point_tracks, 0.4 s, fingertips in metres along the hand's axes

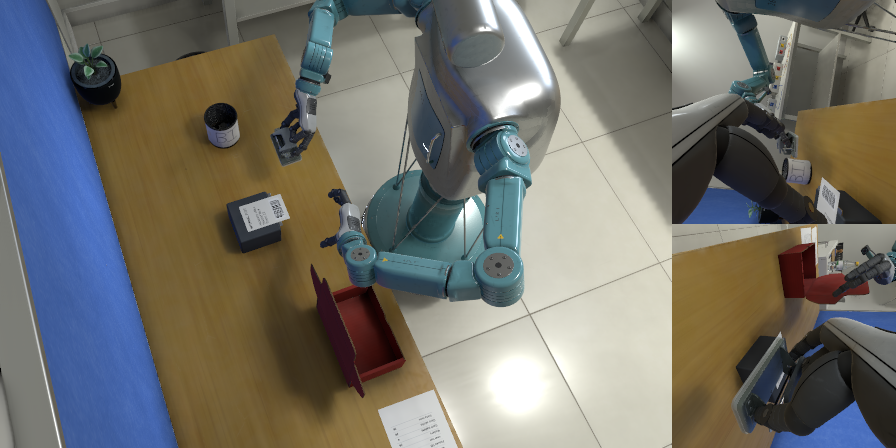R -128 -220 1696, -66 51 56, 36 86 -36, 39, tips 16 16 124, 14 94 123, 7 45 63. L -14 -9 1549, -54 0 84, -23 96 -15, 96, tips 15 12 123, 21 -103 125, 4 -106 125. Base. Camera 1600, 6 -42 -90
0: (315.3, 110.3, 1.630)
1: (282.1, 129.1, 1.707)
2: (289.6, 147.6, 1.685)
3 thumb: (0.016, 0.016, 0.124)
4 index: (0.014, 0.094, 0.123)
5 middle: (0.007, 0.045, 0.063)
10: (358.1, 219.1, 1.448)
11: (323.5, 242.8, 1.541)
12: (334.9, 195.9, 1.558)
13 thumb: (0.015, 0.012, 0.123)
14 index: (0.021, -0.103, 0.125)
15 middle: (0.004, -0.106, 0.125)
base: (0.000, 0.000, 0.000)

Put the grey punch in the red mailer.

0: (315.6, 110.4, 1.629)
1: (283.0, 130.8, 1.704)
2: (289.2, 146.0, 1.686)
3 thumb: (0.016, 0.028, 0.123)
4 index: (0.016, 0.067, 0.124)
5 middle: (0.007, 0.047, 0.059)
10: (358.5, 219.4, 1.448)
11: (323.7, 243.0, 1.540)
12: (335.2, 196.1, 1.557)
14 index: (0.021, -0.106, 0.124)
15 middle: (0.004, -0.107, 0.125)
base: (-0.034, 0.105, 0.013)
